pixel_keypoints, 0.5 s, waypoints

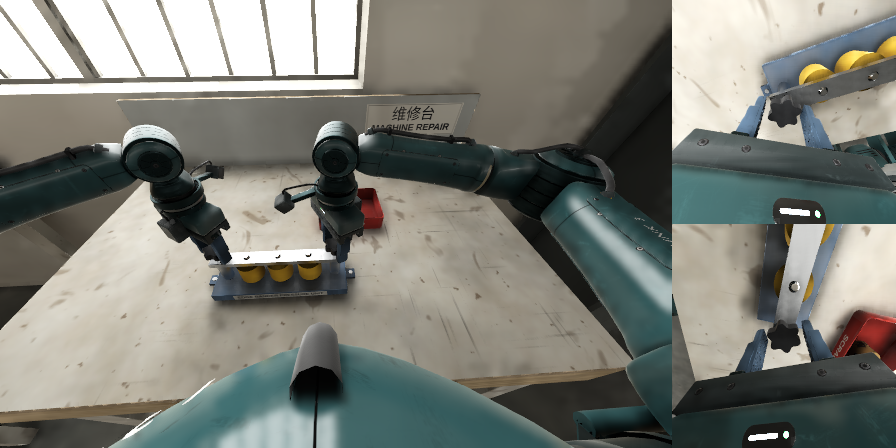R -2 46 458, -2 72 70, -49 -61 62, 49. L -243 55 447, 1 71 70, 88 32 -34, 49. Base. Head -3 45. Camera 461, 0 -71 -70

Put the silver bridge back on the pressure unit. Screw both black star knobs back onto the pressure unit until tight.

R500462503515531551482532454 L351469499396527557360550441 B500500500
